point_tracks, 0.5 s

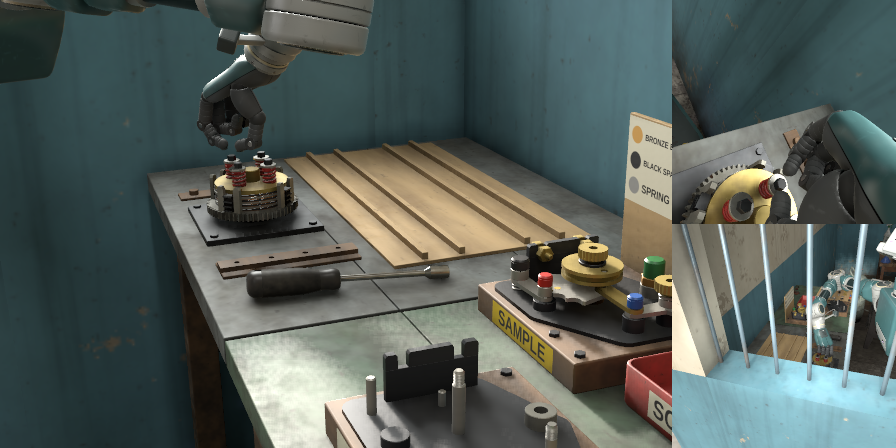R -138 -96 1272, 4 94 33, -81 -16 56, 6, tips 17 32 106, 18 62 108, 6 44 74, -10 39 65, -22 40 59. Base. Camera 411, -3 -94 -33
0: (225.3, 62.5, 1.232)
1: (239.9, 152.8, 1.265)
2: (225.2, 150.4, 1.280)
3: (0.017, 0.032, 0.106)
4: (0.018, 0.062, 0.108)
5: (0.006, 0.044, 0.074)
6: (-0.010, 0.039, 0.065)
7: (-0.022, 0.040, 0.059)
base: (0.000, 0.000, 0.000)

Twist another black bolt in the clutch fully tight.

0: (226.4, 64.3, 1.221)
1: (242.9, 154.4, 1.258)
2: (224.4, 153.8, 1.264)
6: (-0.010, 0.040, 0.066)
7: (-0.021, 0.040, 0.059)
